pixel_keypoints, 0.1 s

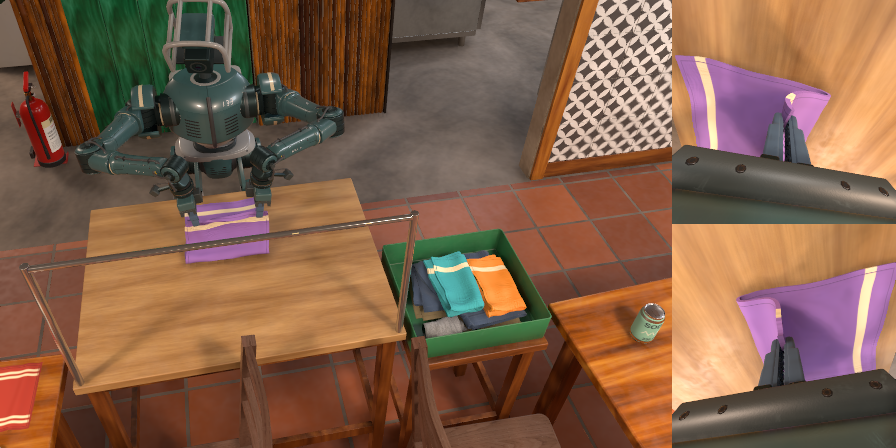R -429 -9 1919, 12 70 70, -21 -67 71, 3. L -238 -36 1951, -14 72 68, 21 69 -69, 5. Base. Camera 2242, 1 -72 -69

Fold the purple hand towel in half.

R348453500360498502359493498 L425438500423485501422480498 B495500500
